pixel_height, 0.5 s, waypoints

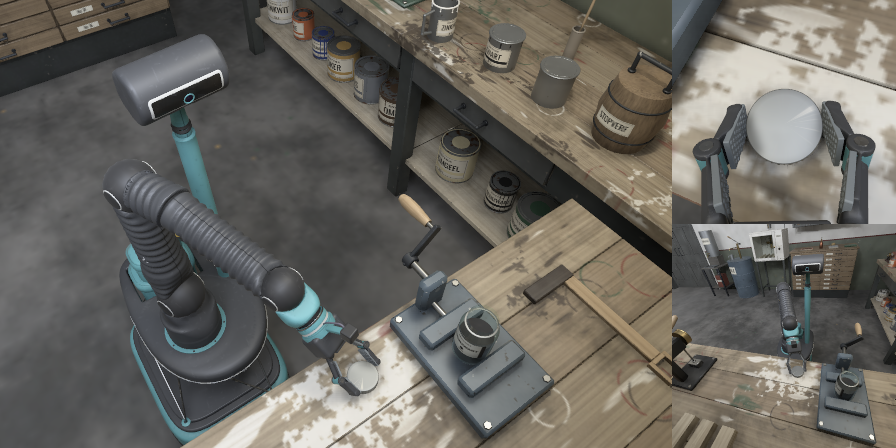R 49 971 393, 63 65 -42, -56 0 -83, 59. Camera 990, 0 79 62, 100 0 0

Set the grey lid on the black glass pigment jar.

R363366056500500500490
